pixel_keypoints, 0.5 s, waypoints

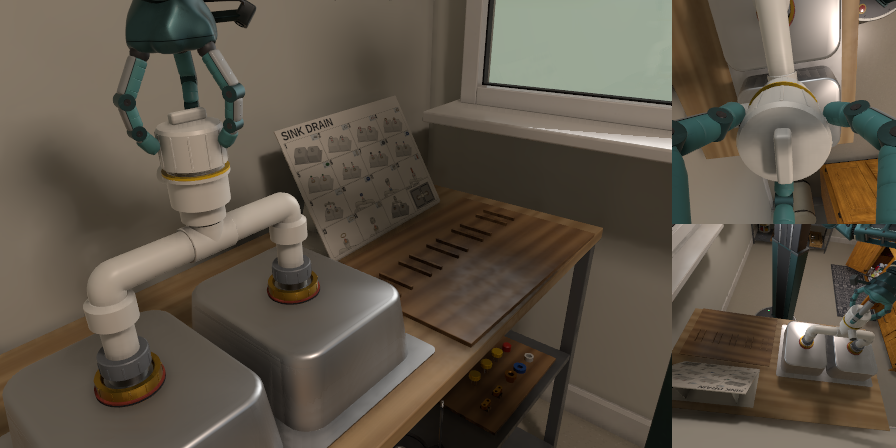R -169 -107 609, 5 90 44, 15 43 -89, 75, tips 0 -46 152, 40 23 152, -40 23 152. Base. Camera 553, -4 -90 -43

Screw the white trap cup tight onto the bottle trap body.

R335197500358344507350382492t500495500i505503500m495503500 B500500499
